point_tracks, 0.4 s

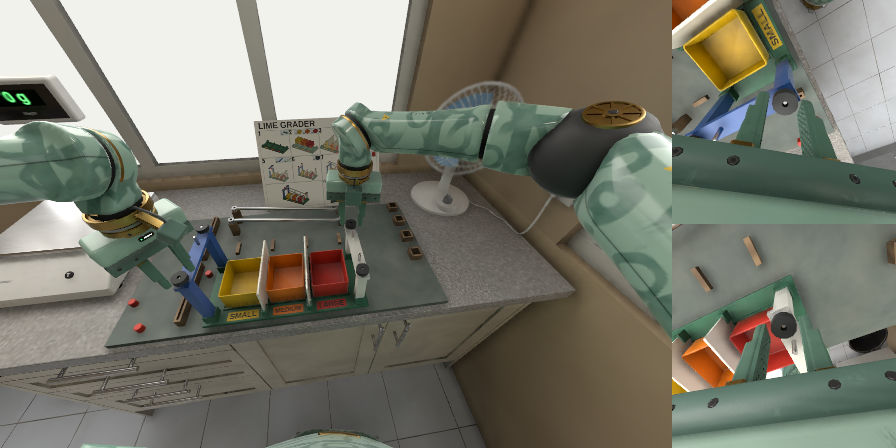R 37 -11 538, 0 72 69, 100 4 -5, 31. L -278 85 389, 0 72 69, -57 57 -59, 31. Base. Camera 533, 0 -72 -69
0: (353.1, 175.0, 0.455)
1: (339.7, 218.0, 0.539)
2: (361.0, 218.9, 0.537)
10: (131.2, 221.5, 0.306)
11: (159.6, 282.5, 0.374)
12: (188.9, 261.8, 0.404)
base: (0.000, 0.000, 0.000)

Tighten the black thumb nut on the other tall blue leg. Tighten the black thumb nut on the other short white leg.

0: (352.7, 178.8, 0.462)
1: (339.5, 220.6, 0.546)
2: (360.5, 221.5, 0.544)
10: (135.5, 226.8, 0.313)
11: (162.9, 285.7, 0.381)
12: (191.4, 265.1, 0.411)
